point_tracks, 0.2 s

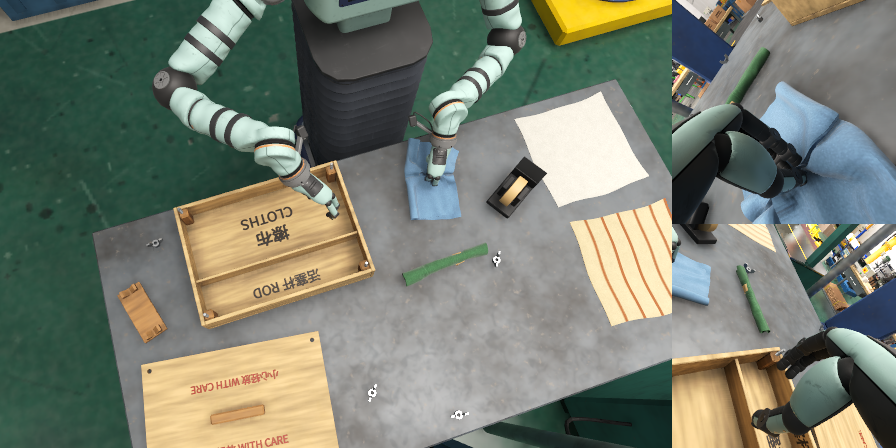R -34 -46 1117, -1 31 95, 80 58 -18, 46, tips 12 10 104, 17 69 105, 3 69 105. L 245 -120 1332, -1 33 94, 5 -94 33, 0, tips 13 -26 105, 18 -39 104, 3 -40 105. Base. Camera 2091, 1 -31 -95
0: (318.7, 181.2, 1.003)
1: (308.0, 193.8, 1.123)
2: (331.6, 210.8, 1.111)
3: (0.012, 0.010, 0.104)
4: (0.017, 0.069, 0.105)
5: (0.003, 0.069, 0.105)
10: (437.4, 156.6, 1.219)
11: (428.1, 173.7, 1.335)
12: (428.1, 180.8, 1.329)
13: (0.013, -0.026, 0.105)
14: (0.018, -0.039, 0.104)
15: (0.003, -0.040, 0.105)
base: (0.000, 0.000, 0.000)

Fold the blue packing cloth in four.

0: (318.8, 181.4, 1.003)
1: (308.1, 194.0, 1.123)
2: (331.7, 211.0, 1.112)
4: (0.017, 0.068, 0.105)
5: (0.003, 0.068, 0.105)
10: (437.5, 156.1, 1.215)
11: (428.2, 173.3, 1.332)
12: (428.2, 180.3, 1.325)
13: (0.013, -0.039, 0.101)
14: (0.017, -0.034, 0.102)
15: (0.003, -0.036, 0.103)
base: (0.000, 0.000, -0.001)
